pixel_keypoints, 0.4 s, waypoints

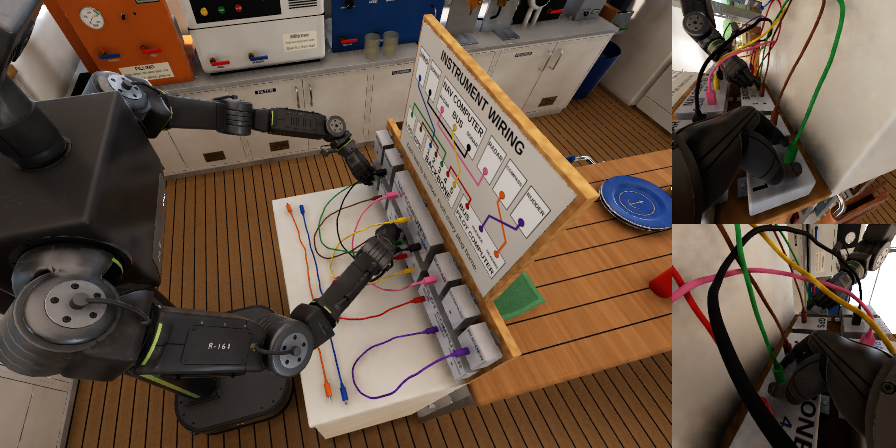R 171 57 933, 65 30 69, -23 -79 57, 13, tips 14 23 104, 14 59 105, 6 37 56, -8 34 50, -18 34 44. L 109 -148 1078, 63 34 70, -20 -80 57, 17, tips 14 -18 104, 12 -57 105, 6 -38 55, -8 -35 50, -19 -35 45. Base. Camera 1661, -1 -58 -82

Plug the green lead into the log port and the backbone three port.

R527510489554537487549520493t500499500i500498500m499500505r500501505l500499505 L504405492525427491527436496t499496500i500500500m499501506r500501505l501502504 B500500500
